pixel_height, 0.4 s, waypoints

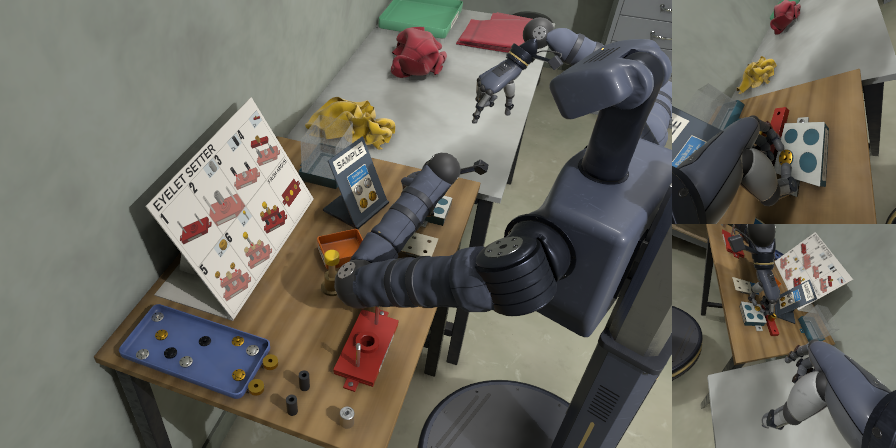R 399 852 1372, 0 100 0, -92 0 -39, 57, tips 15 -3 125, 15 96 125, 6 43 74, -10 40 66, -22 39 59. L 214 982 1156, 0 100 0, 26 0 -97, 10, tips 17 -29 107, 18 -64 108, 6 -44 67, -10 -42 59, -21 -40 54. Base. Camera 1004, 0 67 75, 100 0 0

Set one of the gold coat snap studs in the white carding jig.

R491114152500500500501t500500500i500500500m500500500l501500499 L422204033500499500515t498514502i498486500m500501504r500500502l500501502 B500500500
